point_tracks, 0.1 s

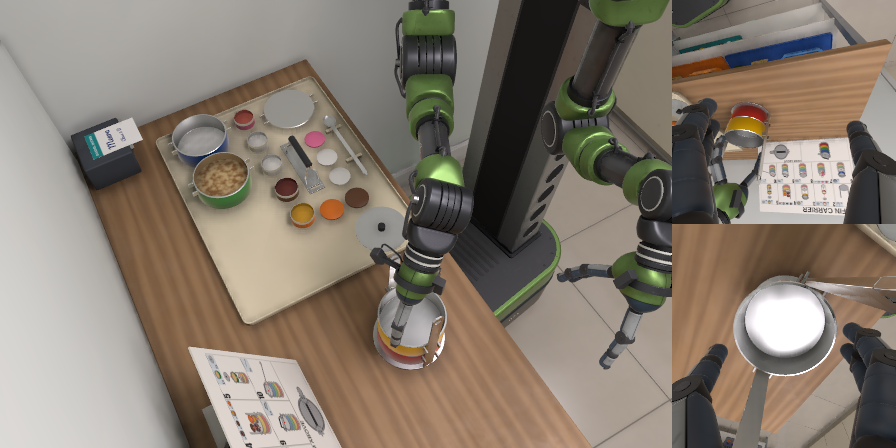R 134 146 1094, 4 54 84, 48 -75 45, 118, tips 0 -68 146, 12 67 147, -12 67 148. L 402 147 994, -38 56 74, 19 83 -53, 126, tips 0 75 145, 12 -74 147, -12 -74 147. Base. Camera 1139, -4 -53 -85
0: (416.3, 274.3, 0.992)
1: (394.4, 339.0, 1.062)
2: (427.6, 275.0, 1.125)
3: (0.000, -0.068, 0.146)
4: (0.012, 0.067, 0.147)
5: (-0.012, 0.067, 0.148)
10: (643.1, 277.9, 0.906)
11: (606.7, 358.2, 0.956)
12: (569.4, 275.2, 1.033)
13: (0.000, 0.075, 0.145)
14: (0.012, -0.074, 0.147)
15: (-0.012, -0.074, 0.147)
base: (0.000, 0.000, 0.000)

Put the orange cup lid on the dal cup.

0: (415.3, 261.9, 0.975)
1: (389.5, 321.6, 1.052)
2: (430.4, 270.3, 1.100)
3: (0.000, -0.058, 0.145)
4: (0.012, 0.057, 0.146)
5: (-0.012, 0.058, 0.147)
10: (643.1, 277.8, 0.906)
11: (606.7, 358.1, 0.956)
12: (569.4, 275.2, 1.033)
